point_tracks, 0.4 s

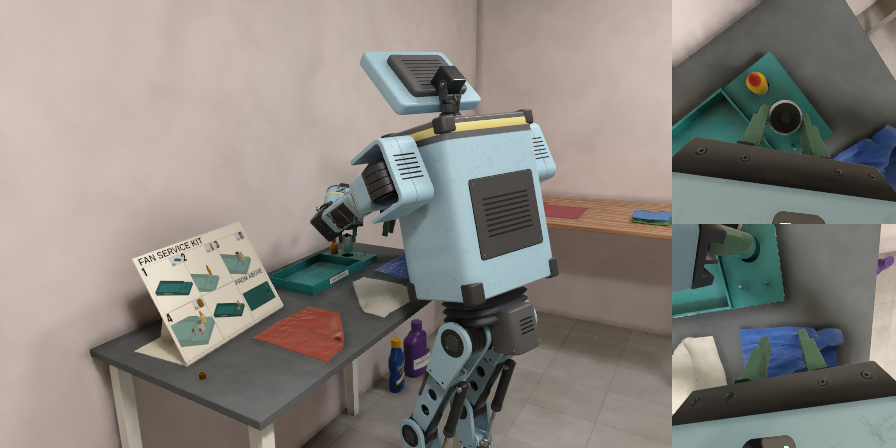R 193 27 1992, -13 93 34, 49 -24 84, 39. L 43 56 2042, 0 79 61, 100 -5 7, 40. Base. Camera 635, -4 -97 -24
0: (392.5, 199.8, 1.950)
1: (383.8, 232.4, 1.967)
2: (390.4, 228.3, 2.016)
10: (346.8, 212.4, 1.968)
11: (354.1, 237.3, 2.044)
12: (338.4, 238.1, 2.040)
base: (0.000, 0.000, 0.000)

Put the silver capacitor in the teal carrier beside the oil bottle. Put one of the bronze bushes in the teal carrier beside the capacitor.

0: (392.5, 199.8, 1.950)
1: (383.8, 232.4, 1.966)
2: (390.4, 228.4, 2.016)
10: (346.9, 214.6, 1.972)
11: (353.6, 239.4, 2.048)
12: (339.1, 240.2, 2.044)
